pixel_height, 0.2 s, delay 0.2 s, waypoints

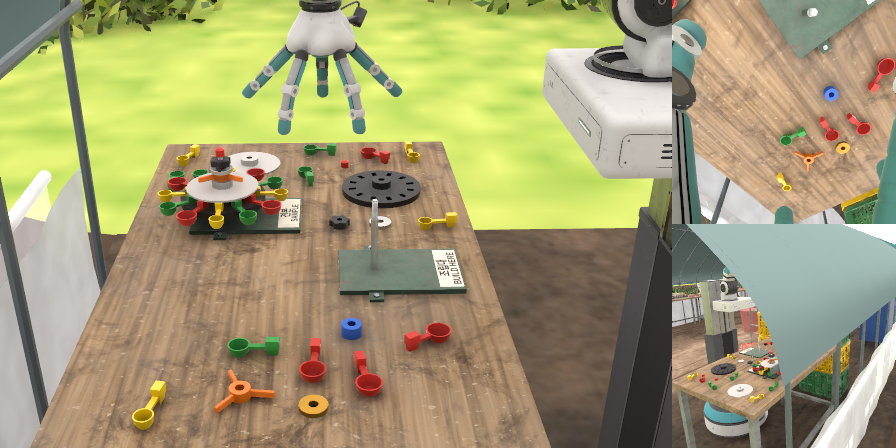R -23 406 1171, 0 100 0, 1 0 -100, 158, tips 0 -90 147, 113 -37 129, 53 73 147, -53 73 147, -113 -37 129. Base. Camera 722, 0 46 89, 100 1 0

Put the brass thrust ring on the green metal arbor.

R322134273500500500500t500500500i500500500l500500500 B500500500
